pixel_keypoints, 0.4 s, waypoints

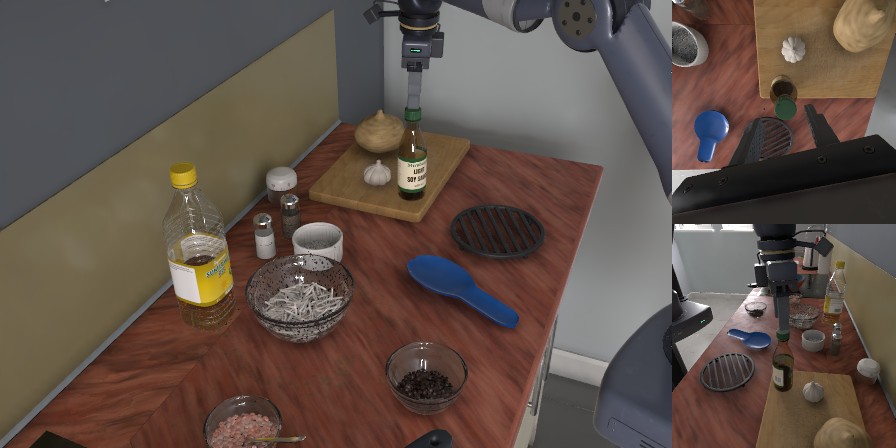R 142 -236 1278, 2 80 60, 15 -59 79, 53. Camera 757, -5 -83 -55

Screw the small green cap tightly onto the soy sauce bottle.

R608208454593324465589269476
